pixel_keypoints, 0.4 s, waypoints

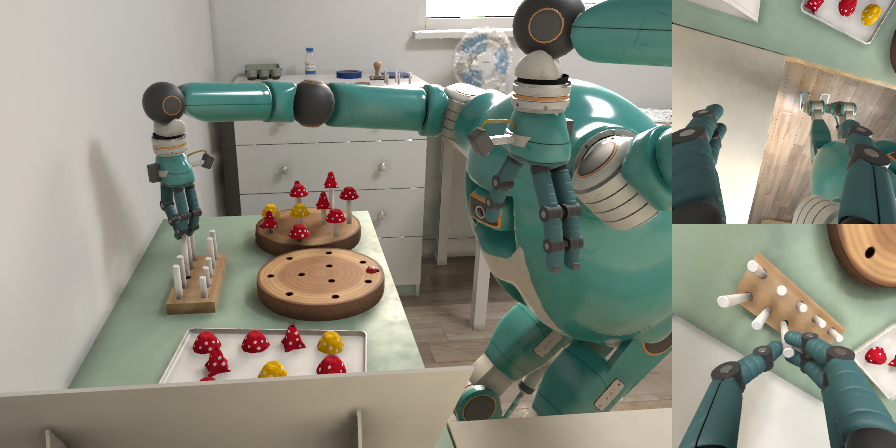R -292 8 1081, 3 93 37, 71 24 -66, 0, tips 0 -9 145, 12 9 147, -12 8 147. L 224 10 683, 1 93 37, -27 -35 90, 126, tips 0 75 145, 12 -74 147, -12 -74 147. Base. Camera 528, -1 -93 -37

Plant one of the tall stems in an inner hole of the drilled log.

R361374473365469472370471475t500504498i500496499m500498499 L698363500 B500500500
